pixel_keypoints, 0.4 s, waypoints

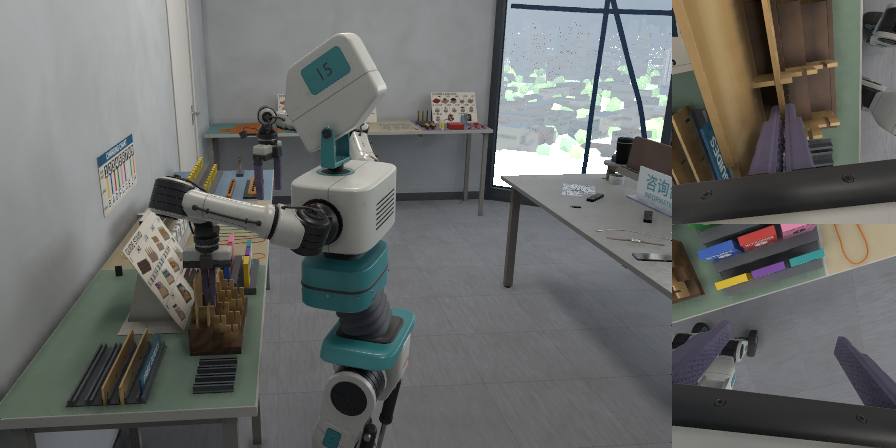R -229 -113 2109, 0 95 31, 34 -29 89, 128. L -353 225 1722, -1 95 30, 100 -2 8, 4. Base. Camera 864, 0 -95 -31

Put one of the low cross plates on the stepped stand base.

L372558500381617500368618500 B500500500
